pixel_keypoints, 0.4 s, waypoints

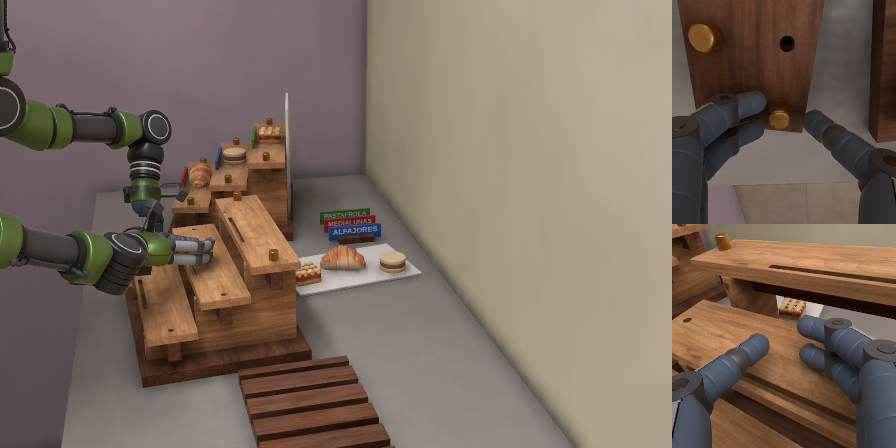R -241 38 1521, 65 -2 76, 74 25 -63, 21, tips 0 -20 145, 12 18 147, -12 18 147. L -375 48 1750, 0 91 41, 2 41 -91, 27, tips 0 23 145, 12 -21 147, -12 -22 146. Base. Camera 753, 0 -93 -37

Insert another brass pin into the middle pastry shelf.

R308535500357527499370534501t500500500i500501500 L310454500313542504316530497t500493500i500508500m500507500 B500500500
